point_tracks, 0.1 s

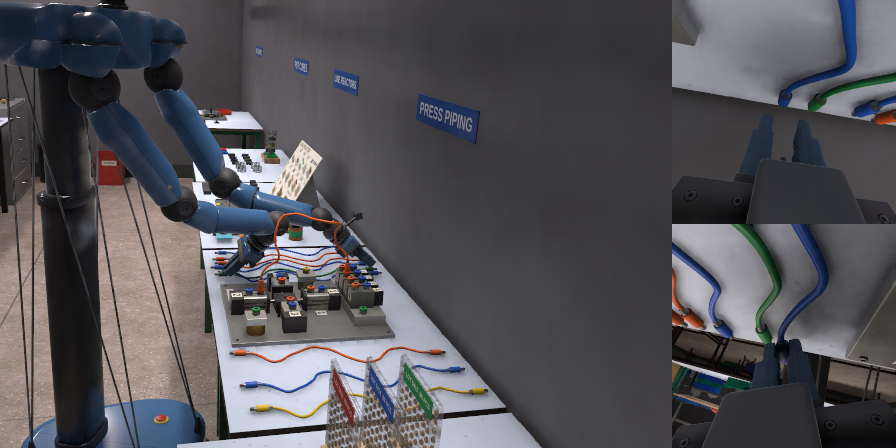R -329 140 1956, -69 63 35, 20 64 -75, 12. L 109 121 2074, 70 61 37, -24 -30 92, 24. Base. Camera 1559, 7 -95 -29
0: (253.4, 244.1, 1.914)
1: (228.0, 264.7, 1.968)
2: (228.8, 271.9, 1.944)
10: (342.7, 238.1, 2.029)
11: (366.4, 257.7, 2.094)
12: (370.2, 262.4, 2.053)
base: (0.000, 0.000, 0.000)

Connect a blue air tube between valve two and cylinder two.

0: (253.5, 244.2, 1.915)
1: (228.2, 266.2, 1.964)
2: (228.7, 270.6, 1.949)
10: (342.8, 237.8, 2.029)
11: (366.4, 257.5, 2.094)
12: (370.3, 262.1, 2.054)
